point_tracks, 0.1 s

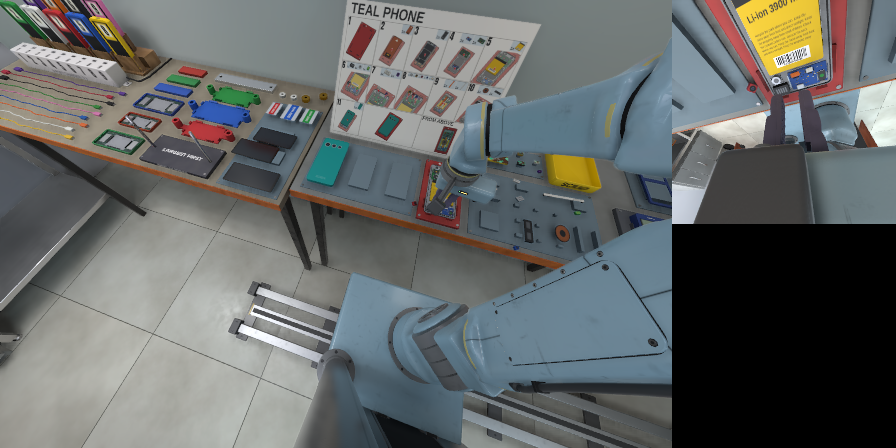R 240 -58 522, 0 46 89, 91 37 -19, 16. Base. Camera 1309, 0 -46 -89
0: (464.4, 162.2, 0.415)
1: (430.3, 195.6, 0.525)
2: (445.5, 201.0, 0.518)
base: (0.000, 0.000, 0.000)

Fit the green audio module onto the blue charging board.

0: (486.6, 161.5, 0.411)
1: (448.2, 193.9, 0.523)
2: (462.3, 202.3, 0.512)
